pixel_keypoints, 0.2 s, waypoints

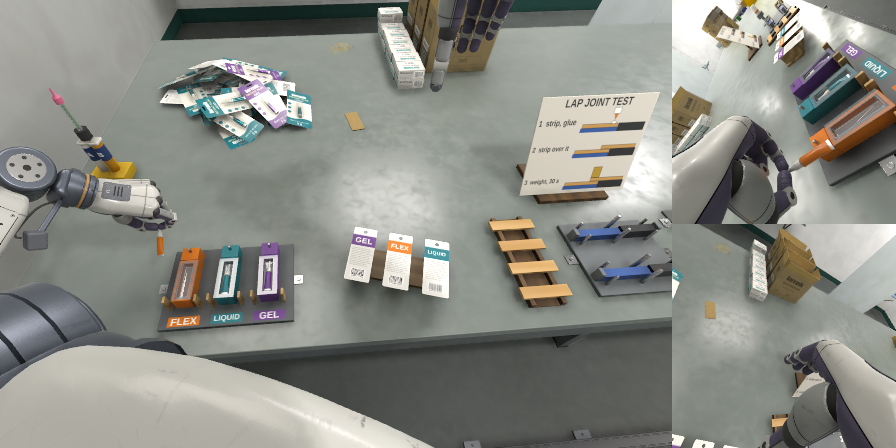R 151 -223 439, 0 60 80, 40 -73 55, 96, tips 15 -12 123, 21 106 124, 4 106 125, -13 107 122, -28 104 102. L -350 7 653, 7 44 89, -98 19 -1, 0, tips 18 -38 106, 19 -51 108, 6 -45 63, -10 -42 57, -21 -41 51. Base. Camera 619, 0 -60 -80

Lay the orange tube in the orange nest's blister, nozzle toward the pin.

R640112500 L300488454333530464346526464t501494497i501505497m500500500r501500500l500500500 B500501500
